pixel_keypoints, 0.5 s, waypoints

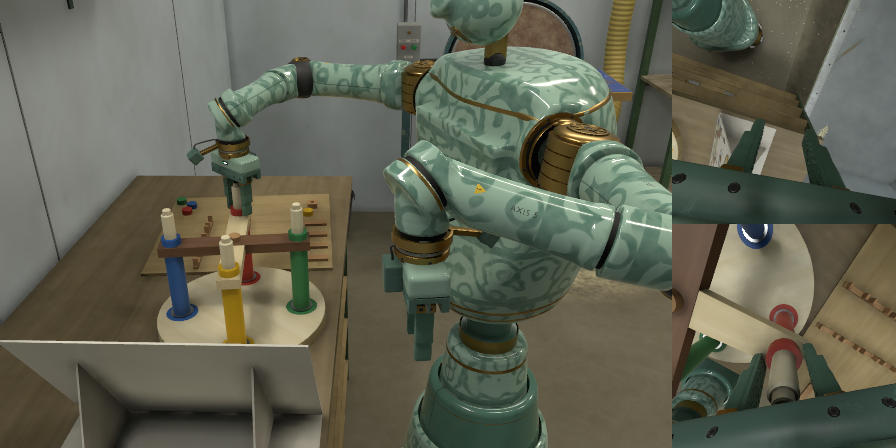R -208 -39 1336, 2 89 45, -70 -31 64, 43. L 103 141 772, 3 90 44, 5 44 -90, 44. Base. Camera 769, -2 -89 -45

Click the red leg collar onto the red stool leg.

R398384495412469496394457496 L584542500586693497577644503 B500500500
